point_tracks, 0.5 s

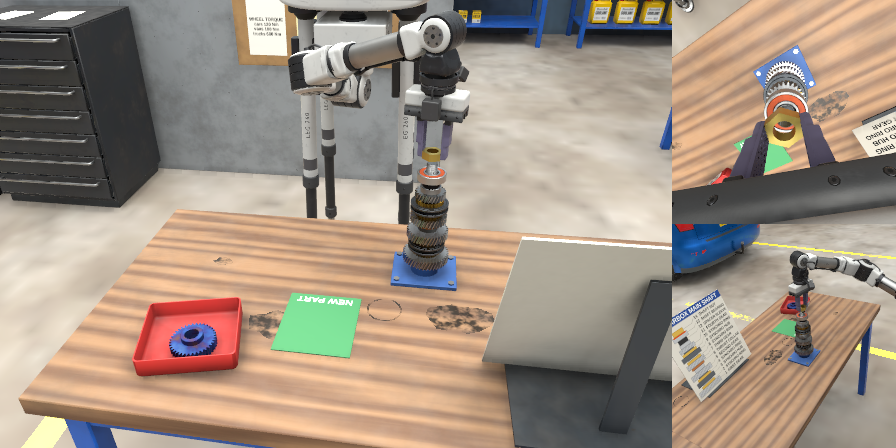R 189 -143 1059, 2 85 52, 90 21 -38, 35. Base. Camera 726, -2 -85 -52
0: (436.9, 89.8, 0.997)
1: (418.3, 147.7, 1.070)
2: (445.6, 152.3, 1.049)
base: (0.000, 0.000, 0.000)

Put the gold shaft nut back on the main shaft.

0: (437.4, 94.1, 1.000)
1: (427.5, 153.2, 1.065)
2: (437.4, 154.8, 1.058)
